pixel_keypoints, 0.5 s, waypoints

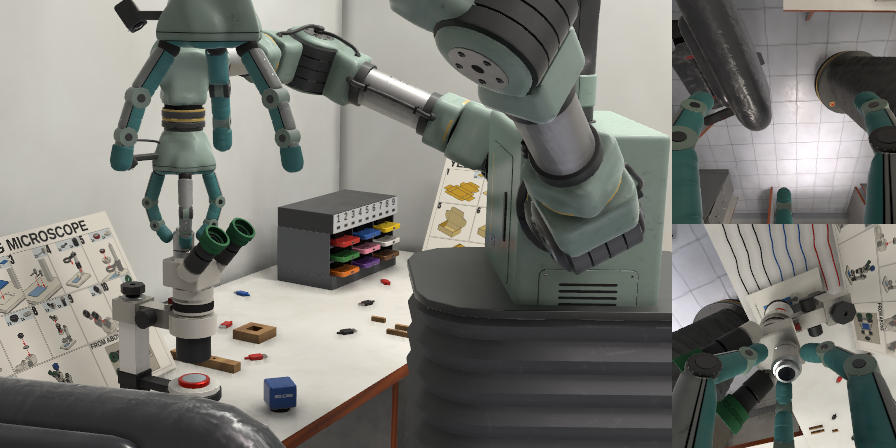R -213 14 1502, -2 98 21, -17 -21 96, 38, tips 0 -27 146, 23 14 146, -24 14 146. L -108 -65 935, -1 98 21, 0 -21 98, 142, tips 0 82 147, 71 -41 147, -71 -41 147. Base. Camera 638, 2 -98 -21

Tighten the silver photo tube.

R348389500350520504348509497t500506500i495497500m505497500 L375180499386370500365409500 B500501500
